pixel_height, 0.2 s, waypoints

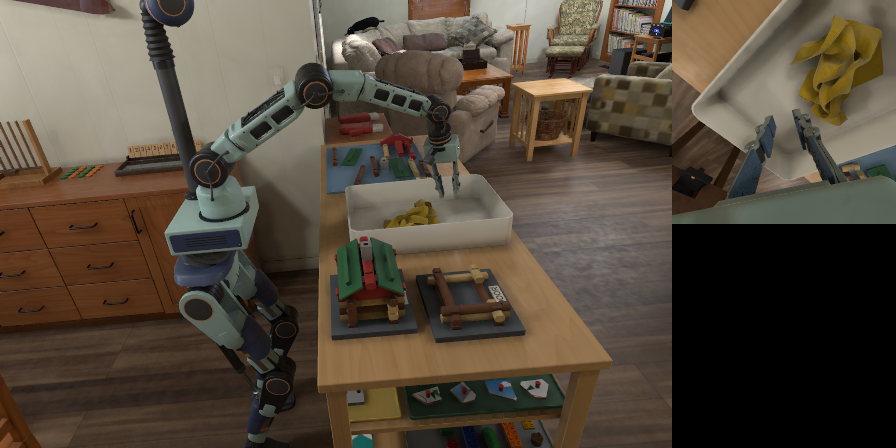R 302 612 1260, 19 97 14, -91 13 38, 33. Base. Camera 764, -4 49 87, 100 9 0

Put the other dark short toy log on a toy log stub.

R443175152496469494500 B500500500
